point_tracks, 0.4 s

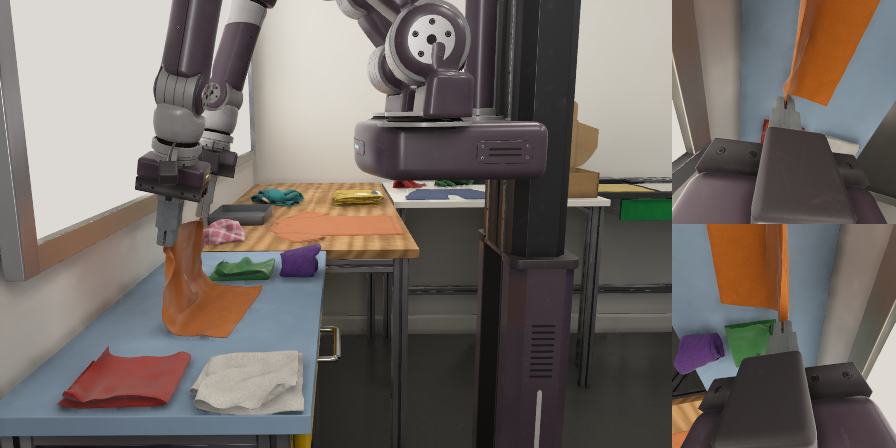R -258 -25 1095, -18 98 6, -97 -16 -20, 2. L -259 19 867, -20 91 35, 98 20 4, 2. Base. Camera 1136, -1 -98 -19
0: (212.0, 148.7, 1.087)
1: (207.5, 211.0, 1.097)
2: (196.2, 209.1, 1.093)
10: (174.3, 160.7, 0.825)
11: (173.6, 236.5, 0.868)
12: (159.4, 233.7, 0.867)
base: (0.000, 0.000, 0.000)

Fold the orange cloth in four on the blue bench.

0: (193.0, 163.2, 1.092)
1: (189.8, 225.1, 1.102)
2: (177.9, 223.4, 1.097)
10: (149.5, 179.8, 0.830)
11: (150.9, 254.4, 0.873)
12: (136.2, 251.5, 0.872)
